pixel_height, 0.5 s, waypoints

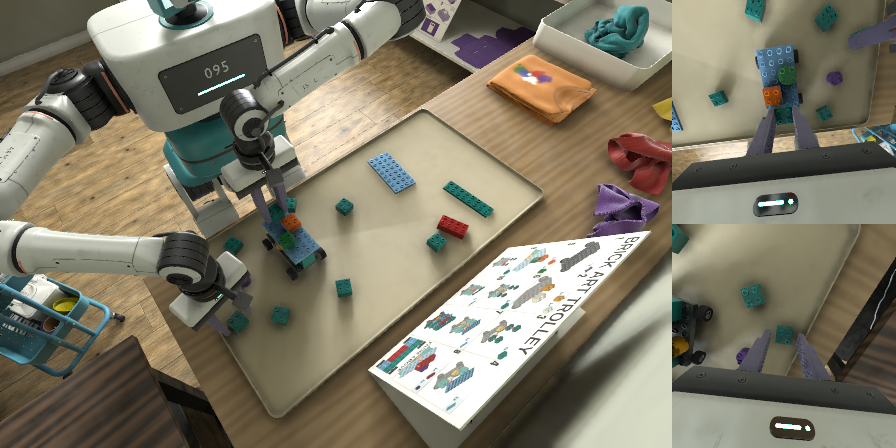R -237 722 248, 0 100 0, -61 0 -79, 48. L -160 644 452, -1 100 0, -78 0 -62, 30. Base. Camera 761, -4 84 54, 100 5 0

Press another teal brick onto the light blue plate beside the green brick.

R235318030500500500452 L275214104500500500470 B500500500
